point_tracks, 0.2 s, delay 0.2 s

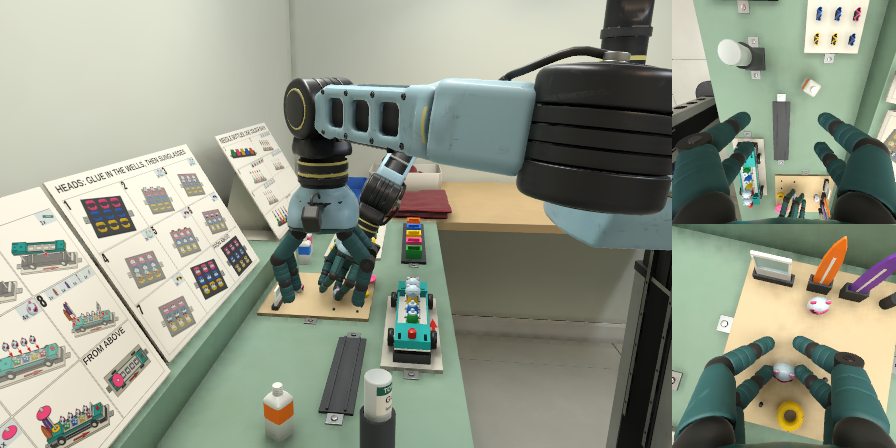R -10 131 1027, -45 87 21, -10 -28 95, 18, tips 18 -17 131, 19 17 131, -19 19 132, -19 -19 132. L -13 81 613, 1 96 28, -99 -3 14, 69, tips 19 43 131, 19 -43 131, -19 -43 131, -19 43 131. Base. Camera 450, -1 -96 -28
0: (356.5, 236.2, 1.002)
1: (331.0, 289.0, 1.009)
2: (329.4, 281.8, 1.045)
3: (0.018, -0.017, 0.131)
4: (0.019, 0.017, 0.131)
5: (-0.019, 0.019, 0.132)
6: (-0.019, -0.019, 0.132)
10: (322.5, 193.9, 0.579)
11: (289.8, 285.6, 0.619)
12: (360.1, 288.8, 0.607)
13: (0.019, 0.043, 0.131)
14: (0.019, -0.043, 0.131)
15: (-0.019, -0.043, 0.131)
16: (-0.019, 0.043, 0.131)
base: (0.000, 0.000, 0.000)

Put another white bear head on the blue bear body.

0: (361.7, 218.7, 0.987)
1: (338.5, 274.2, 0.985)
2: (333.0, 267.6, 1.019)
5: (-0.019, 0.013, 0.130)
6: (-0.019, -0.013, 0.130)
10: (322.6, 193.7, 0.579)
11: (289.8, 285.5, 0.619)
12: (360.2, 288.7, 0.607)
14: (0.019, -0.042, 0.131)
